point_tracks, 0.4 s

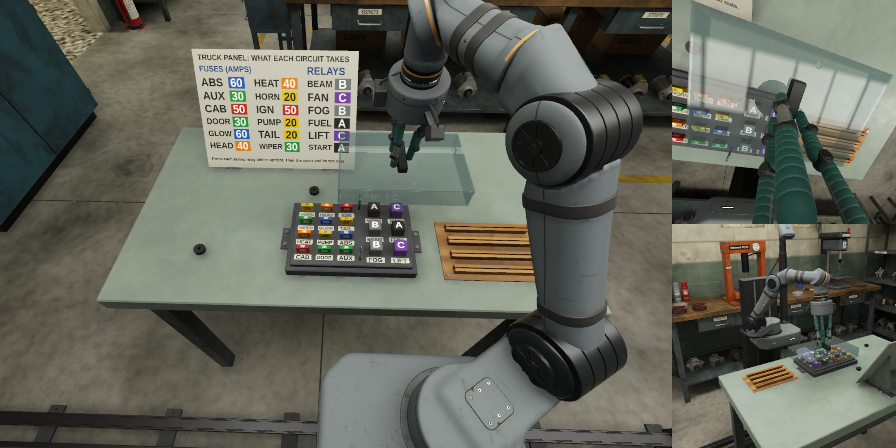R 137 -152 687, 1 43 90, 53 -77 36, 31. Base. Head 2 54. Camera 647, 0 -59 -81
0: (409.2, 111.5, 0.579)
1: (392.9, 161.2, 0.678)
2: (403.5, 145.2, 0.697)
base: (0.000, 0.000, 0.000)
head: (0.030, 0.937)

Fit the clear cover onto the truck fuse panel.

0: (371.7, 135.0, 0.536)
1: (361.1, 183.2, 0.636)
2: (371.0, 168.7, 0.651)
head: (0.028, 0.936)
